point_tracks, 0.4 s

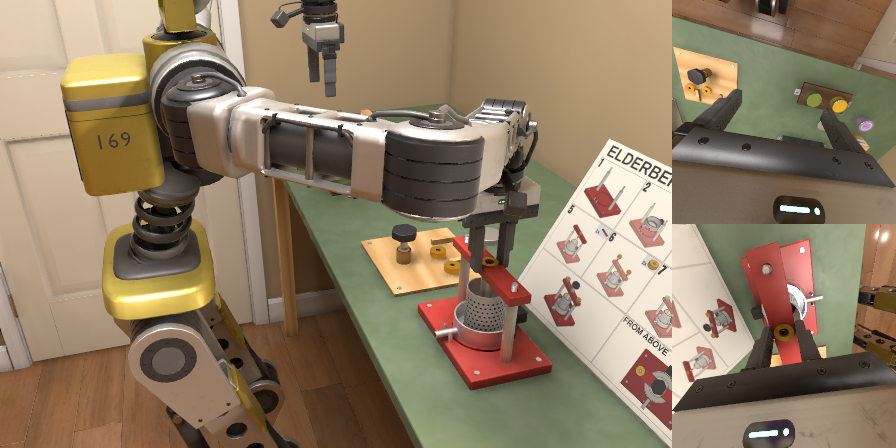R 224 53 902, 3 89 46, -96 15 -22, 32. L -28 -283 1239, 3 89 46, -28 -44 85, 110. Base. Camera 1417, -3 -89 -46
0: (495.7, 184.3, 0.846)
1: (504.5, 256.5, 0.907)
2: (472.2, 262.2, 0.896)
10: (318.6, 20.0, 1.183)
11: (313.0, 74.5, 1.294)
12: (330.0, 90.2, 1.183)
base: (0.000, 0.000, 0.000)

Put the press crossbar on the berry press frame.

0: (495.5, 185.6, 0.847)
1: (509.8, 256.6, 0.910)
2: (466.4, 264.4, 0.895)
